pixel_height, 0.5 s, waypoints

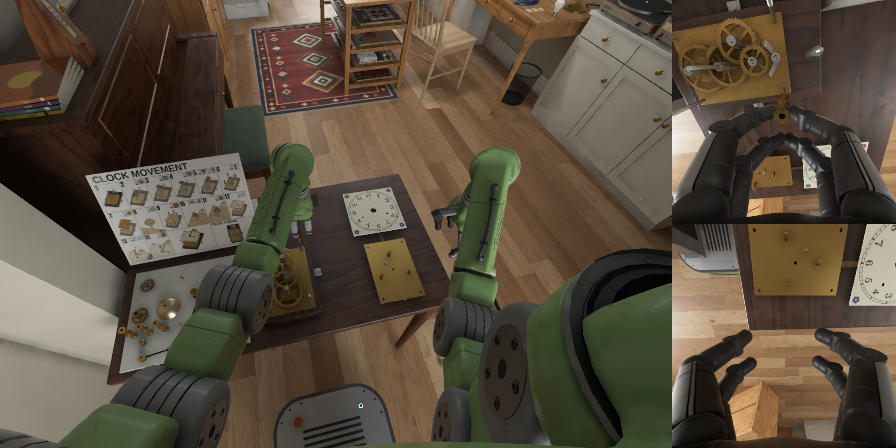R 303 651 402, 0 100 0, -22 0 98, 69, tips 18 -43 147, 18 42 147, -18 42 147, -18 -42 146. L -94 694 465, 0 100 -1, -6 1 100, 8, tips 19 10 146, 18 -14 146, -18 -4 146, -18 7 146. Base. Camera 858, 0 82 57, 100 0 0

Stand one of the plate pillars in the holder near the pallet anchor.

R451237208500501501501t500500500i500500500m500500500r500501500 L303232134501500500492t500488495i500518492m500518490r500483491 B500500500
